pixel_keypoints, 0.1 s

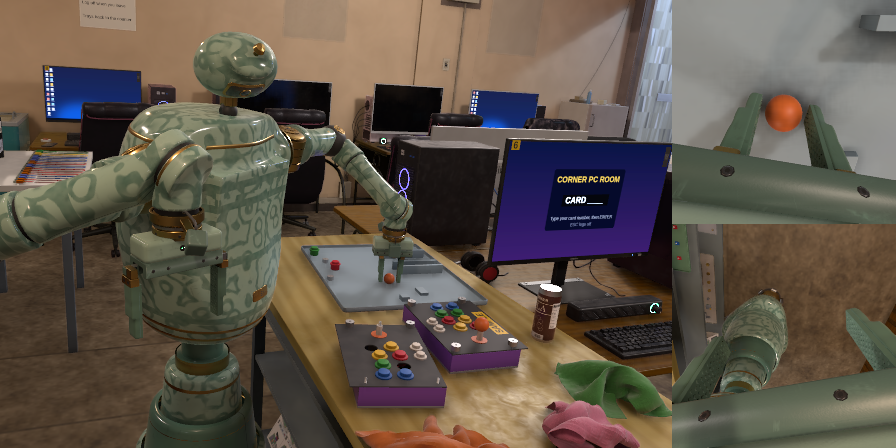R -216 126 795, -6 96 28, -73 15 -67, 110. L 156 157 1697, -7 96 27, 100 5 8, 41. Base. Camera 1463, 7 -96 -27

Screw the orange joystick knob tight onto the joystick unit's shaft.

L556520500555578499548578501 B500500500
